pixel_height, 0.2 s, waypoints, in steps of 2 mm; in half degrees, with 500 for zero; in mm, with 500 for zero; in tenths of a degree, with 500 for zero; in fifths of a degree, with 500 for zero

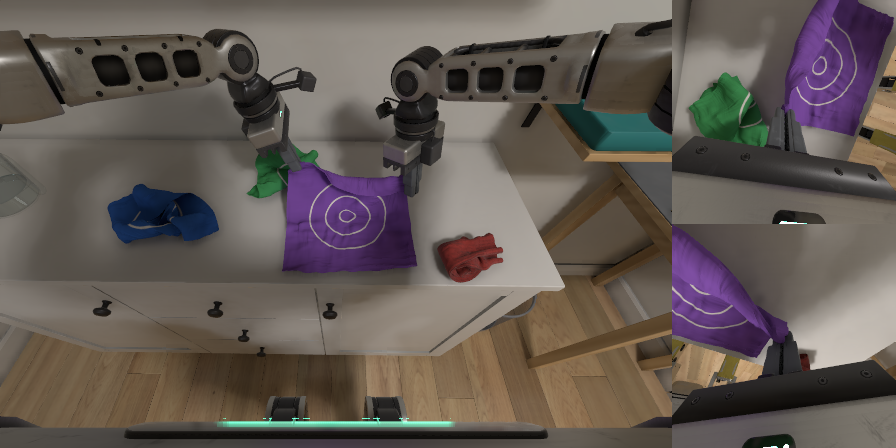R 149 403 375, 15 98 -15, 72 0 69, 2. L -81 374 415, 31 95 2, 6 1 -100, 2. Base. Head 0 54. Camera 1285, 0 81 58, 100 0 0

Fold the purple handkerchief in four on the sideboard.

R411190442498500499502 L293168455503504500501
